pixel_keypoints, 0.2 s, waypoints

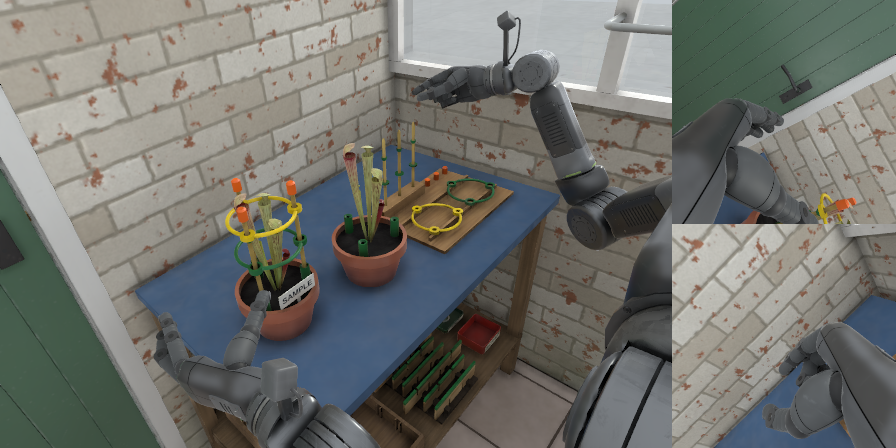R 177 -273 938, -93 35 14, -4 -46 89, 22, tips 15 20 124, 16 71 125, 6 44 74, -10 40 66, -21 39 60. L -144 105 534, -18 -61 77, 97 -25 3, 96, tips 15 12 123, 21 -106 124, 4 -106 125, -13 -107 122, -28 -104 102. Base. Camera 679, -9 -82 -56

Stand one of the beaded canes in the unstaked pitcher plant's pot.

R636260518586307538584303527t500509500i500496500m500500500r500500500l500500500 L376768500 B500500500
